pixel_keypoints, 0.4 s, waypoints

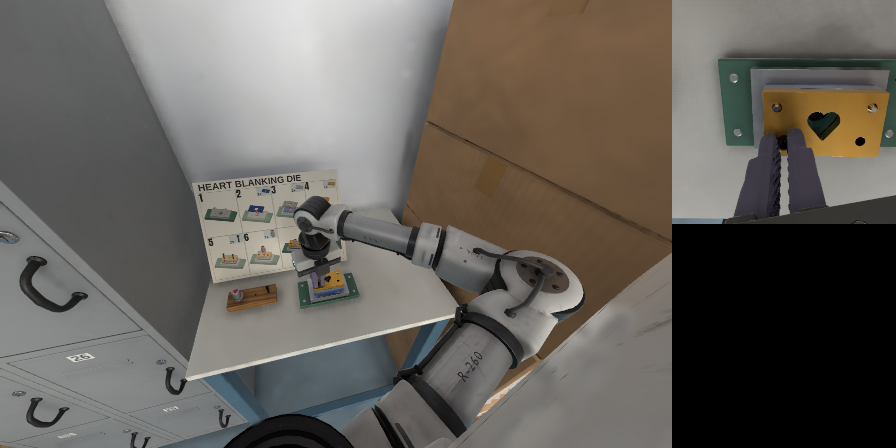R -48 156 607, -1 78 63, 90 -27 35, 8. Base. Camera 571, 0 -78 -63

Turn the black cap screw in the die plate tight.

R479538501478584510485583495 B500500500
